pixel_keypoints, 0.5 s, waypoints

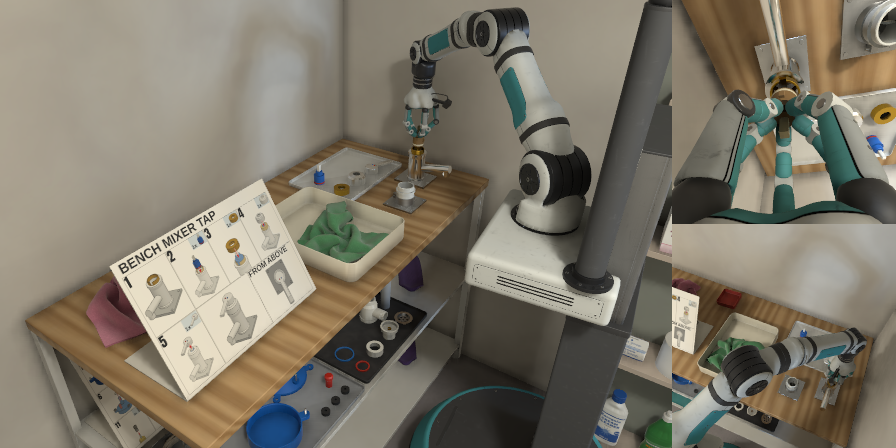R 265 -293 1799, 1 85 53, -98 -8 16, 16, tips 0 -16 145, 16 -5 145, 10 14 145, -10 13 145, -15 -5 145. Base. Camera 871, -1 -85 -53

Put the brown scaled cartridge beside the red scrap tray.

R568285464570343466563342464t500521487i471509479m483475479r519476478l528509480 B500500500
